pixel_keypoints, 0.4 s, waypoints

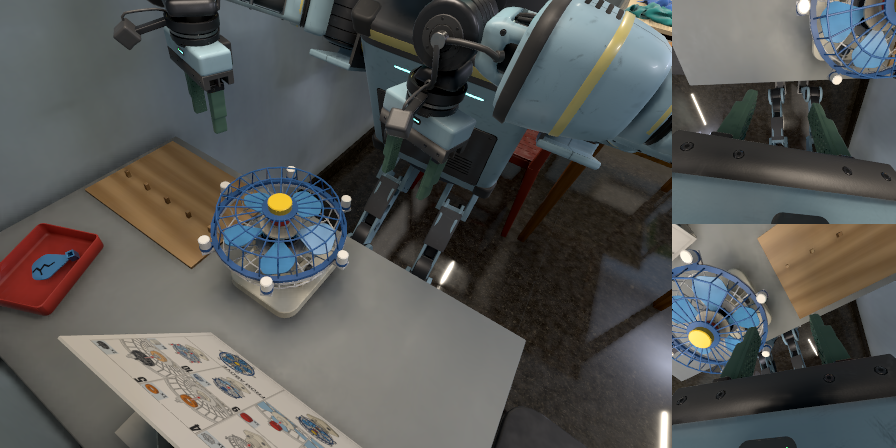R -207 -179 592, -10 66 74, -64 -61 46, 58. L 104 -70 537, -10 65 75, -64 -62 45, 60. Base. Camera 644, 10 -66 -75

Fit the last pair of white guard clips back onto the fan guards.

R361214510387346508362311510 L598320489554407491594453491
